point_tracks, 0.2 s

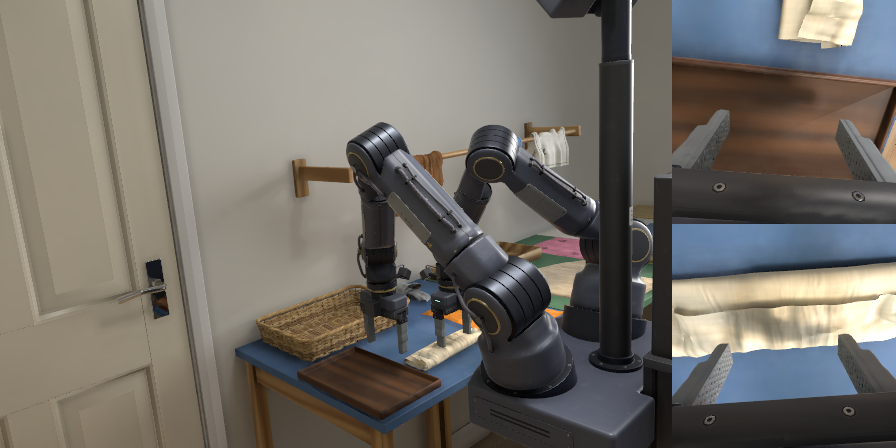R 294 276 1435, 9 98 20, 75 -20 63, 91. L 118 276 1350, 9 98 20, 65 9 -75, 92. Base. Camera 631, -9 -98 -20
0: (451.0, 288.1, 1.411)
1: (439.2, 341.6, 1.399)
2: (467.0, 327.2, 1.470)
10: (381.5, 292.2, 1.326)
11: (403.4, 347.1, 1.308)
12: (368.8, 335.3, 1.392)
base: (0.000, 0.000, 0.000)

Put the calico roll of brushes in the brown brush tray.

0: (451.5, 285.0, 1.413)
1: (440.5, 338.6, 1.400)
2: (466.9, 324.0, 1.474)
10: (383.0, 292.1, 1.328)
11: (404.8, 347.0, 1.310)
12: (370.1, 335.2, 1.394)
